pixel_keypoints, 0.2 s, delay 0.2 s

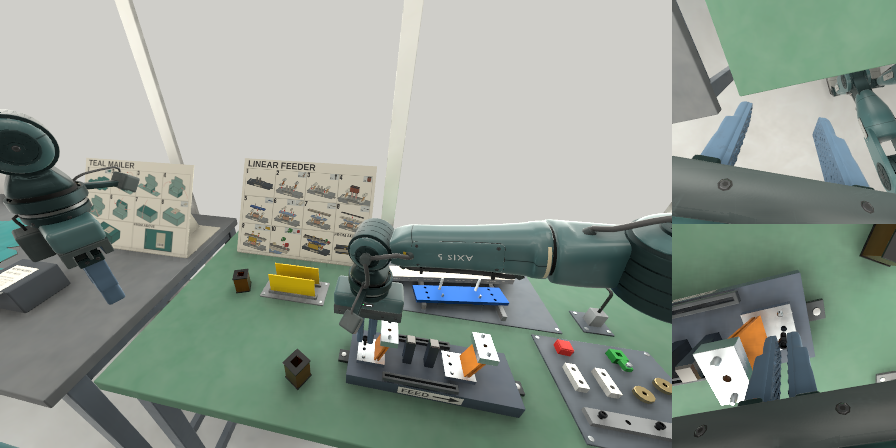R 56 208 484, 1 86 51, -98 -9 17, 8. L -346 90 386, 0 85 52, 80 31 -51, 58. Base. Head 11 31. Camera 511, 0 -86 -52

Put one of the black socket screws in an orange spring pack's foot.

R531600509533670509523667506 L226484501 B500500500
